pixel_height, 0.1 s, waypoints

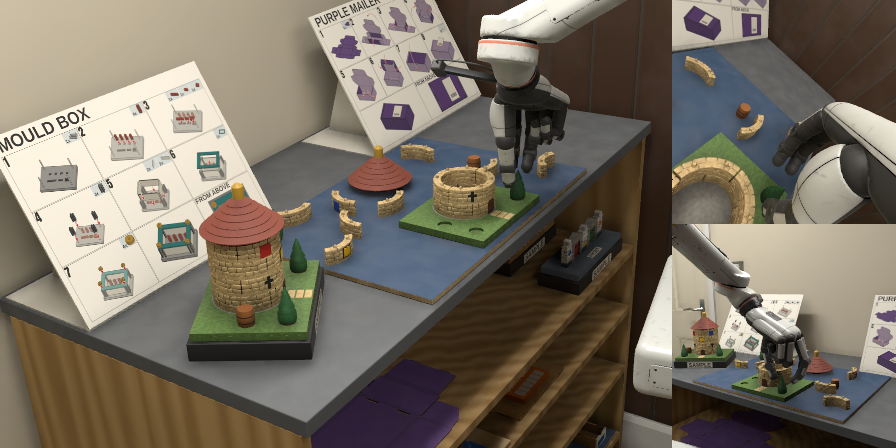R 261 633 1513, -1 100 2, 42 -2 91, 44, tips 21 33 177, 34 98 178, 8 98 178, -15 60 85, -31 56 77. Base. Camera 708, -3 43 90, 100 6 0

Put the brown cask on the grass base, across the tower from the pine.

R499148089499491500501t500500500i500501500m501501500r501497506l501500505 B500500500
